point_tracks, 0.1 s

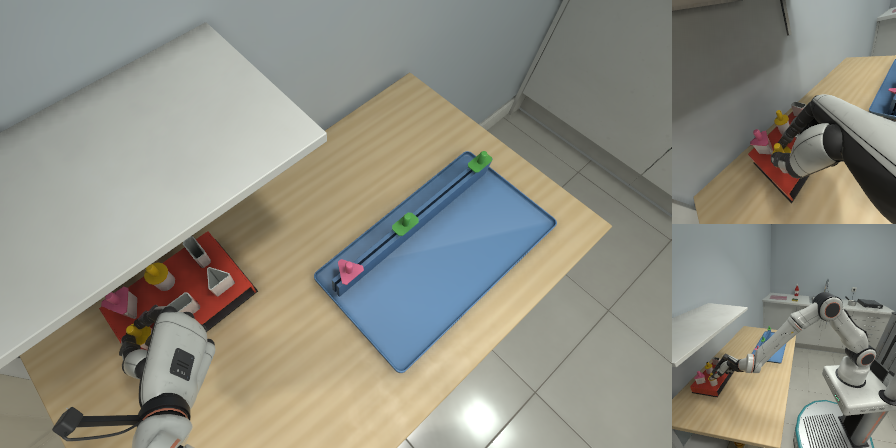R -337 184 724, -68 3 73, 40 -82 41, 1, tips 24 50 177, 23 81 178, 9 64 91, -15 60 82, -31 59 74. Base. Camera 839, -2 -46 -89
0: (164.5, 343.5, 0.637)
1: (133.0, 337.2, 0.720)
2: (140.4, 325.6, 0.729)
3: (0.024, 0.050, 0.177)
4: (0.023, 0.081, 0.178)
5: (0.009, 0.064, 0.091)
6: (-0.015, 0.060, 0.082)
7: (-0.031, 0.059, 0.074)
base: (0.000, 0.000, 0.000)

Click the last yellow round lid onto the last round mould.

0: (168.9, 348.0, 0.654)
1: (138.5, 341.5, 0.738)
2: (145.3, 330.8, 0.746)
3: (0.021, 0.057, 0.175)
4: (0.023, 0.076, 0.176)
6: (-0.015, 0.061, 0.081)
7: (-0.030, 0.059, 0.074)
